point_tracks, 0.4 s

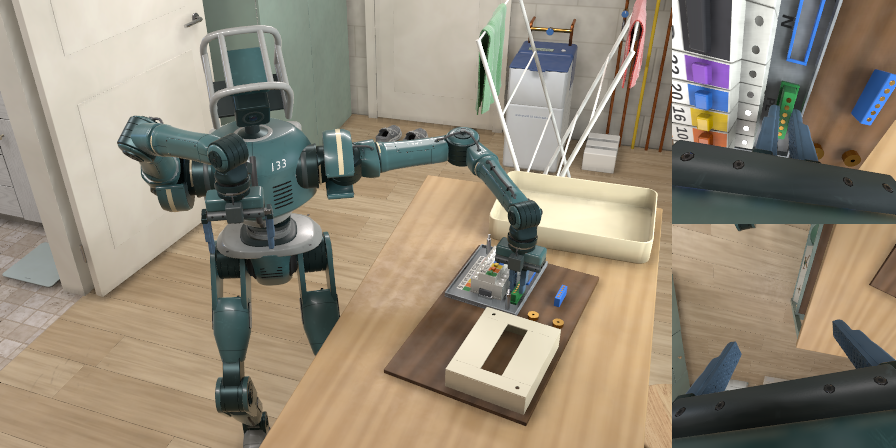R -193 41 1503, 5 84 53, 100 -8 2, 110. L 449 155 1819, 5 84 53, 85 24 -46, 13. Base. Camera 1173, -5 -84 -53
0: (233.0, 192.2, 1.439)
1: (208.7, 245.6, 1.502)
2: (272.3, 240.5, 1.505)
10: (520.6, 245.5, 1.755)
11: (523.0, 287.5, 1.812)
12: (510.3, 283.8, 1.827)
base: (0.000, 0.000, 0.000)

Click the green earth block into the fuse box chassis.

0: (233.1, 192.2, 1.439)
1: (208.8, 245.6, 1.502)
2: (272.4, 240.6, 1.504)
10: (519.8, 253.0, 1.767)
11: (519.8, 293.8, 1.826)
12: (512.1, 291.5, 1.835)
